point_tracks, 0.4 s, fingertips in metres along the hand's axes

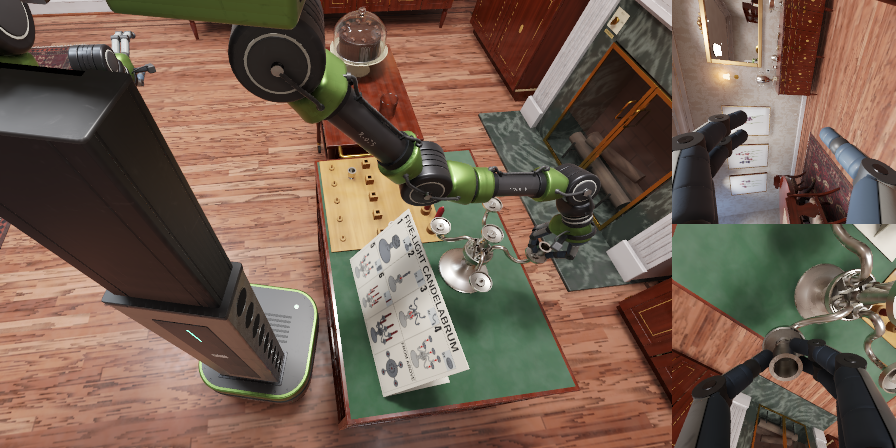R 553 69 916, -7 51 86, -75 -59 30, 19, tips 0 -19 144, 12 14 146, -12 19 146. L -573 -481 975, -12 -73 67, -1 67 74, 80, tips 0 49 146, 12 -48 147, -12 -48 147. Base. Camera 1817, 2 -53 -85
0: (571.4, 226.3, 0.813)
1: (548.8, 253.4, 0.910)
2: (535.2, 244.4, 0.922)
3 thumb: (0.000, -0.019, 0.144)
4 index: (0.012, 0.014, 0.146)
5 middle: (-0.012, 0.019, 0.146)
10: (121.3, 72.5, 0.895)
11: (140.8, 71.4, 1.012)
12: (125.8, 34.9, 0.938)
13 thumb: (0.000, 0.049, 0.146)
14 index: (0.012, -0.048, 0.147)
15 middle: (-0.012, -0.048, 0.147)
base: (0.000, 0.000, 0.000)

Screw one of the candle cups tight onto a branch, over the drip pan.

0: (571.3, 226.2, 0.812)
1: (544.9, 253.5, 0.908)
2: (540.1, 245.2, 0.921)
3 thumb: (0.000, -0.016, 0.143)
4 index: (0.012, 0.012, 0.145)
5 middle: (-0.012, 0.017, 0.145)
10: (121.4, 72.4, 0.895)
11: (141.0, 71.4, 1.012)
12: (125.9, 34.9, 0.939)
14 index: (0.012, -0.048, 0.146)
15 middle: (-0.012, -0.048, 0.146)
